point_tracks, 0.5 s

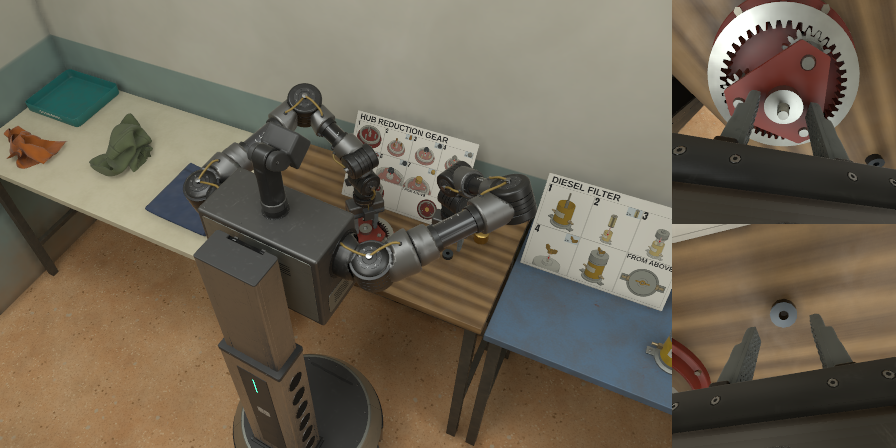R 352 62 1927, 7 66 75, 90 29 -33, 54. L 93 8 1952, 6 66 75, 95 -26 16, 50. Base. Camera 1565, -6 -66 -75
0: (451.0, 217.3, 1.836)
1: (436.7, 239.3, 1.939)
2: (459.6, 246.4, 1.914)
10: (363.7, 199.4, 1.862)
11: (375.1, 222.8, 1.957)
12: (353.9, 228.6, 1.946)
base: (0.000, 0.000, 0.000)

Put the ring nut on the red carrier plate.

0: (449.9, 226.7, 1.869)
1: (437.6, 248.4, 1.970)
2: (456.7, 254.6, 1.949)
10: (348.9, 173.8, 1.867)
11: (361.0, 198.3, 1.962)
12: (339.9, 204.0, 1.951)
